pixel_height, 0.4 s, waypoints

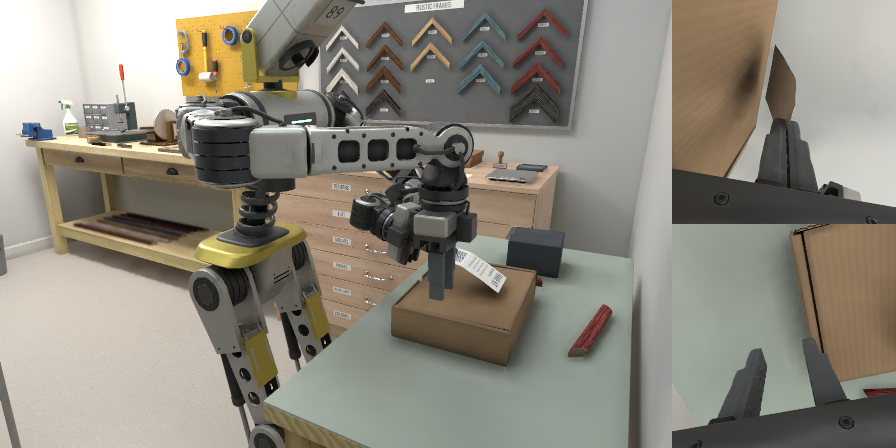R 155 291 646, 3 100 -1, 51 0 86, 34. L 205 301 815, 70 17 -70, 16 -98 -9, 0. Base. Camera 417, 0 29 96, 100 1 0

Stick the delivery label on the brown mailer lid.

R442284126 L448254111500500500501 B500500500
